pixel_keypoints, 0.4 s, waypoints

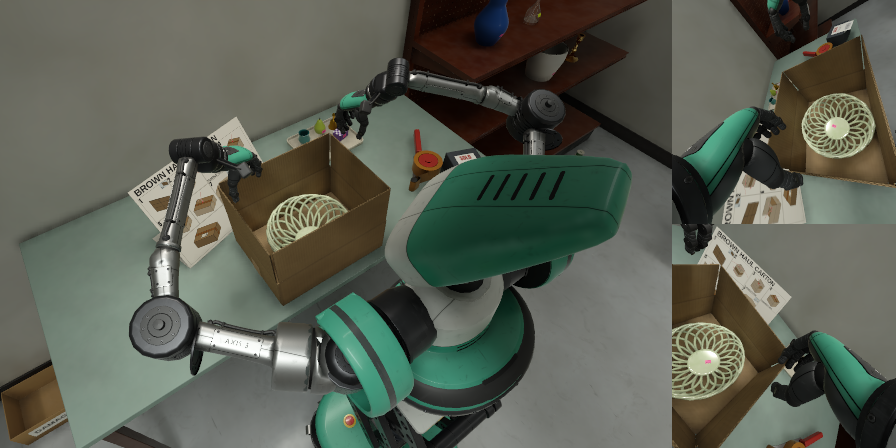R 42 -247 1065, 0 59 81, -83 -45 33, 31, tips 15 24 124, 21 70 125, 4 70 125, -13 70 121, -28 72 109. L -218 -96 965, -1 59 81, -42 73 -54, 75, tips 15 -1 125, 21 -92 125, 4 -91 126, -13 -93 121, -27 -94 107. Base. Camera 1104, 1 -60 -80

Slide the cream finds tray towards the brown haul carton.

R516304500523367499506355501t500500500i500501500m500500500r500500500l501499500 L400385500399460500420420500t500500500i500500500m500500500r500500500l500500500 B513459523
